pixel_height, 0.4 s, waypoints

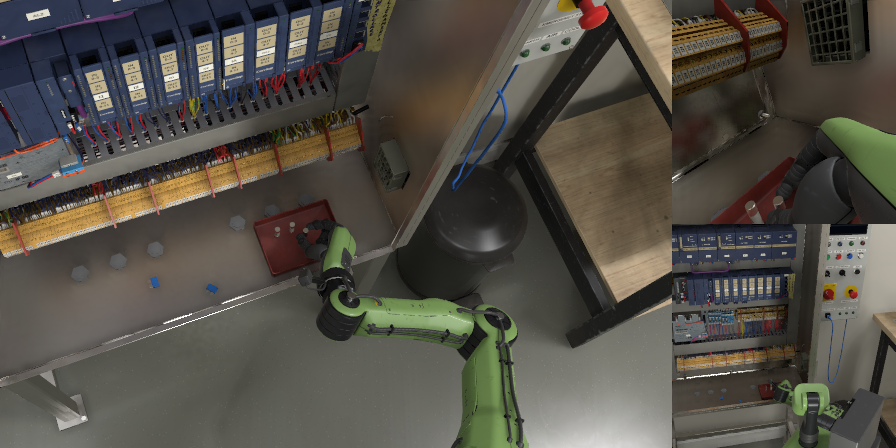R 99 1366 509, -55 67 50, 63 -5 77, 3, tips 15 35 124, 16 61 125, 7 45 62, -10 43 56. Camera 1406, 10 93 36, 99 -11 0

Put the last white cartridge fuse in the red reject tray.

R313233081503505500520t500484500i499514500m500499508r500498507
